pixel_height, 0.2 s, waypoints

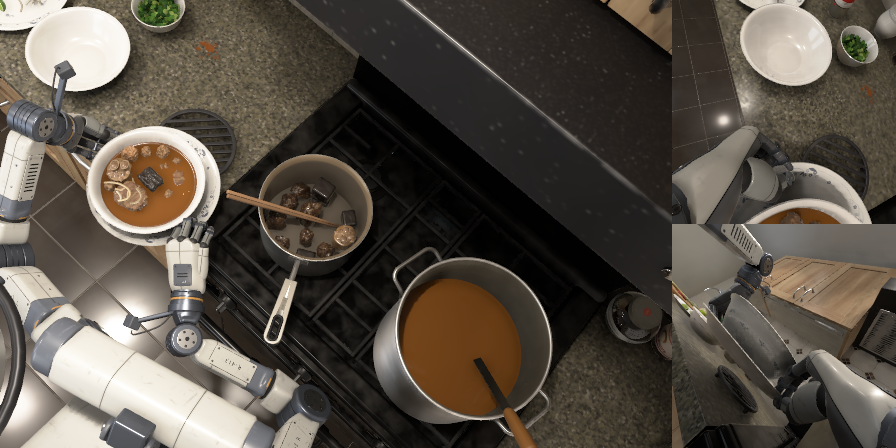R -122 1198 429, 14 52 84, -19 -82 54, 0, tips 16 40 124, 22 53 125, 5 53 124, -13 49 122, -28 51 109. L -274 1196 610, 80 60 0, 51 -68 -52, 0, tips 15 -40 123, 21 -54 125, 3 -51 124, -12 -51 121, -28 -49 109. Camera 1300, 13 93 35, 99 -14 0

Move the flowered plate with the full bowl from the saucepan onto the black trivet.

R190230092499500500500t503536479i497482491m500489494r500500500l500500500 L121142094500499500500t501469484i498522489m501510495r502509495l500500500
